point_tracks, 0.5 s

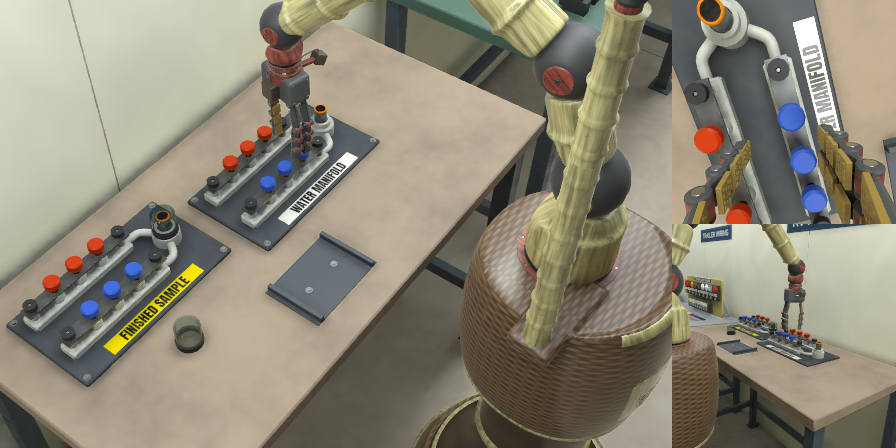R -95 -177 1858, 1 65 76, 65 58 -50, 66. Base. Camera 2297, 0 -66 -76
0: (285.4, 90.7, 1.767)
1: (275.2, 124.7, 1.880)
2: (301.6, 147.2, 1.836)
base: (0.000, 0.000, 0.000)

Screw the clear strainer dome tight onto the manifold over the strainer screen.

0: (256.5, 133.4, 1.692)
1: (246.2, 167.2, 1.803)
2: (276.0, 189.7, 1.763)
